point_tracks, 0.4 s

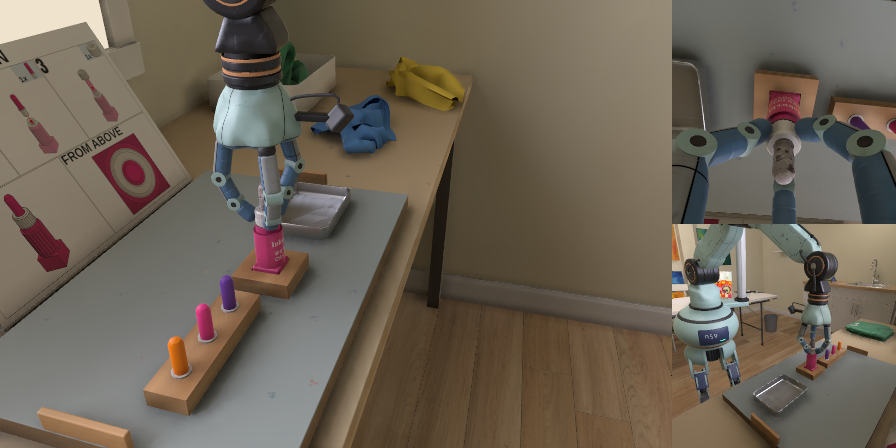R -81 -15 634, 2 87 49, -66 39 -65, 21, tips 0 -19 146, 17 9 146, -16 9 146. Base. Camera 417, -2 -87 -50
0: (255.0, 108.5, 0.575)
1: (277.8, 203.2, 0.648)
2: (251.2, 216.4, 0.621)
3: (0.000, -0.019, 0.146)
4: (0.017, 0.009, 0.146)
5: (-0.016, 0.009, 0.146)
base: (0.000, 0.000, 0.000)

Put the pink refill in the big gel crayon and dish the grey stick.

0: (254.6, 108.2, 0.574)
1: (264.6, 203.9, 0.646)
2: (264.8, 214.7, 0.623)
3: (0.000, -0.009, 0.142)
4: (0.003, 0.000, 0.139)
5: (-0.002, 0.003, 0.139)
